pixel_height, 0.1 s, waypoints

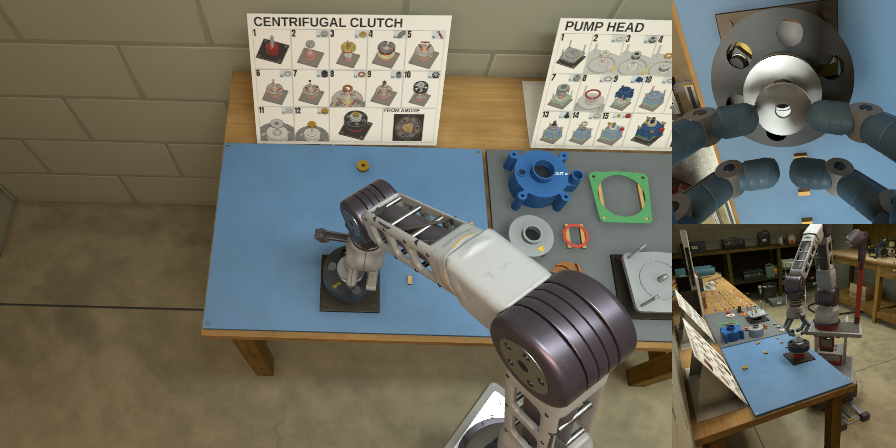R 51 1079 386, -2 100 0, 12 0 99, 27, tips 18 -21 131, 18 21 131, -18 11 127, -18 -11 127. Base. Camera 1199, 0 92 40, 100 0 0

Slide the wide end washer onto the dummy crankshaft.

R361266112500500500486t500506498i500491496m500500501r500500500 B500500500
